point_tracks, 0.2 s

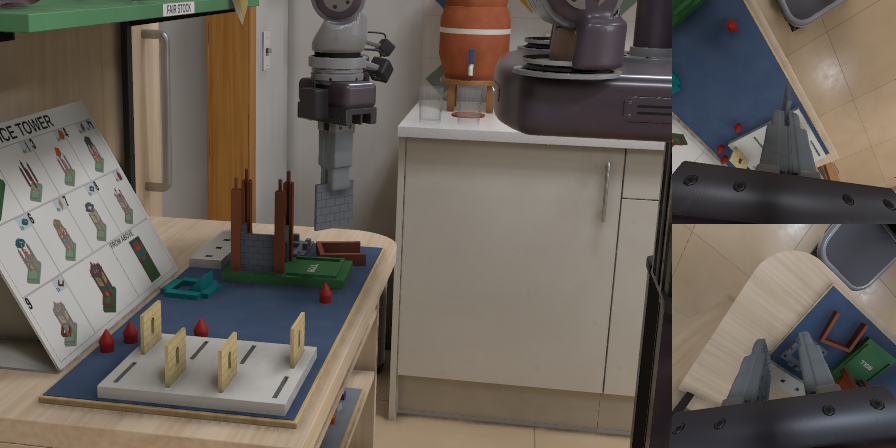R 6 -172 1728, -3 97 25, 63 21 -75, 32. L -1 -56 1242, -2 97 23, 63 19 -75, 3. Base. Camera 467, 2 -97 -25
0: (340.5, 53.6, 1.698)
1: (328.9, 121.7, 1.747)
2: (347.9, 125.9, 1.708)
10: (336.0, 81.1, 1.214)
11: (339.9, 179.7, 1.233)
12: (328.3, 176.8, 1.250)
base: (0.000, 0.000, 0.000)

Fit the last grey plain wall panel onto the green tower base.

0: (340.6, 53.5, 1.698)
1: (328.9, 121.6, 1.747)
2: (348.0, 125.8, 1.708)
10: (319.2, 69.6, 1.265)
11: (321.3, 164.2, 1.286)
12: (313.7, 161.6, 1.303)
